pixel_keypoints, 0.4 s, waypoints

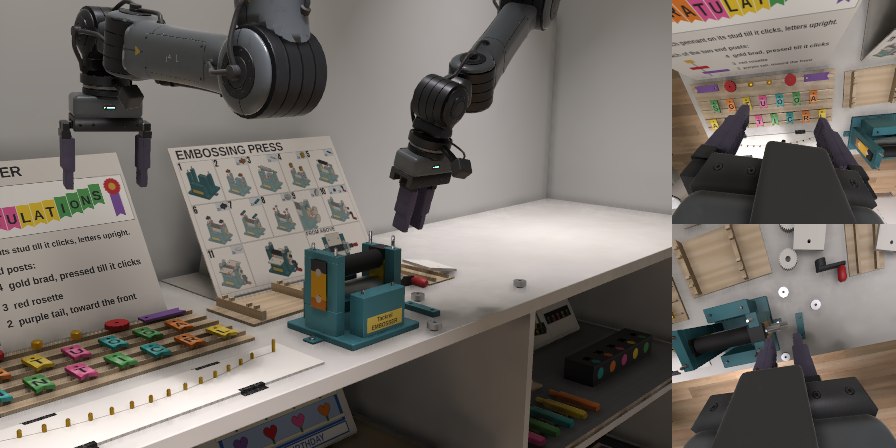R 121 -5 1276, -20 90 40, 75 -13 65, 26. L -338 -67 1129, -8 96 27, 88 -6 46, 94. Base. Camera 413, 1 -98 -20

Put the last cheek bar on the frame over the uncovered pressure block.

R607463527576559528597552530 L271309500 B500500500
